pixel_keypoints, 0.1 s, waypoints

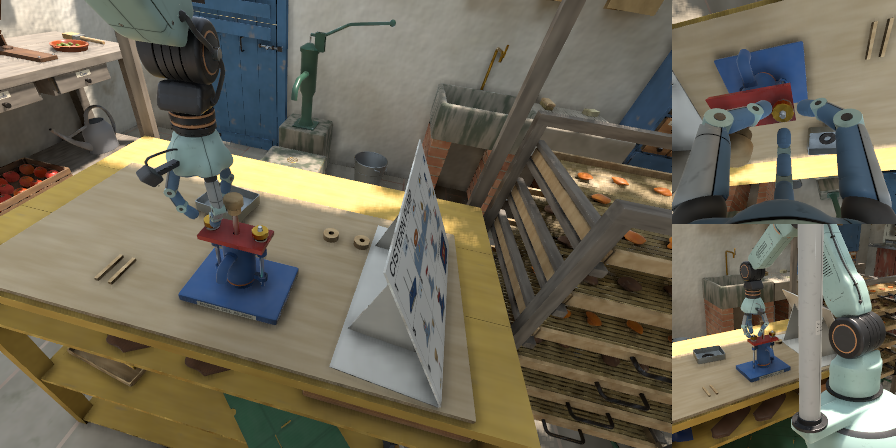R -219 -22 542, -12 77 63, -59 -56 58, 35, tips 0 -25 147, 22 13 146, -22 13 146. Base. Camera 547, 11 -77 -63

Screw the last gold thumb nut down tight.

R364399522379502524370480513t500503500i495498500m502499500 B500500500
